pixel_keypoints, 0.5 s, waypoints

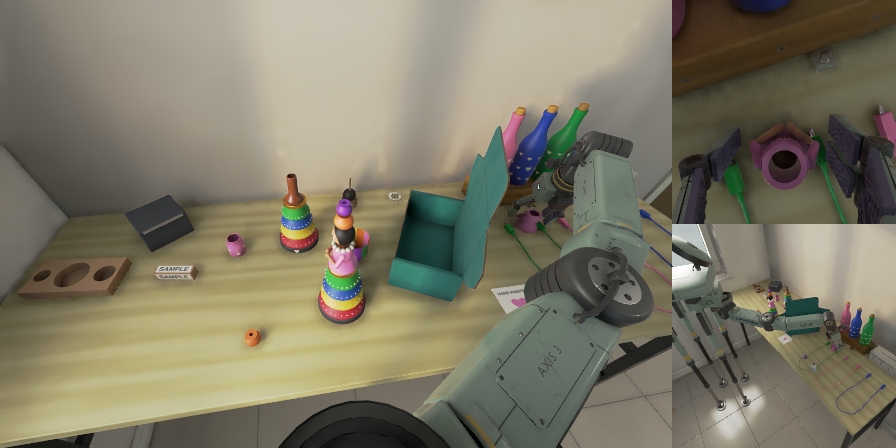R 530 -27 765, 6 46 89, 98 12 -13, 79. Base. Camera 546, 0 -72 -69

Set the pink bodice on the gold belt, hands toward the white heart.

R719446500677481498706486502
